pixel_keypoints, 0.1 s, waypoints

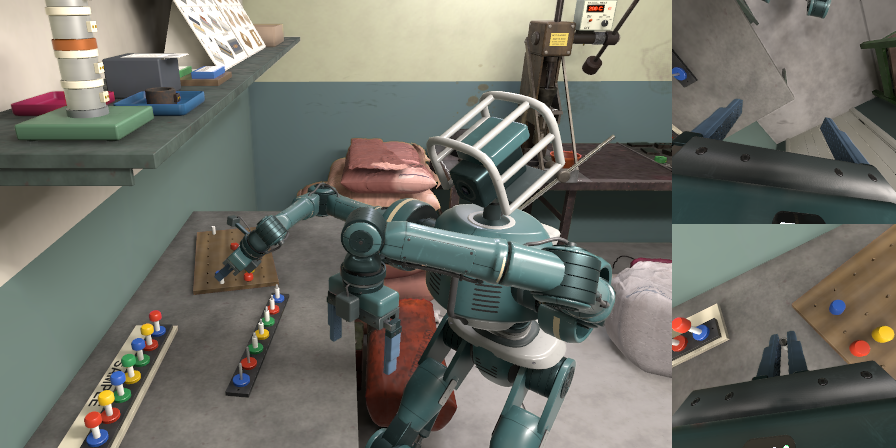R -301 133 1354, -68 56 47, 28 -39 88, 11. L 42 203 841, 0 92 40, 70 28 -66, 110. Base. Camera 752, 0 -92 -40

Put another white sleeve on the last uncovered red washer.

R424555438392601435395593431 L526588500 B501500500
